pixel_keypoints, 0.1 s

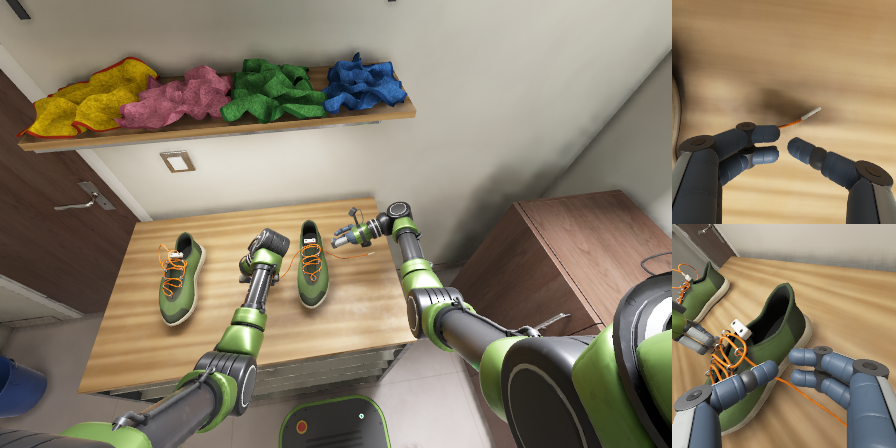R -6 50 955, -73 19 65, 55 -40 73, 10, tips 0 -14 130, 12 13 131, -12 13 130. L -246 198 946, 0 60 80, -99 11 -9, 7, tips 0 12 128, 12 -12 129, -12 -12 130. Base. Camera 1785, 0 -60 -80

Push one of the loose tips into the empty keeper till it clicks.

R525512500496523504499519496t500500500i500500500m500500500 L413571512419595512424593511t500499500i500501500m500501500 B500500500
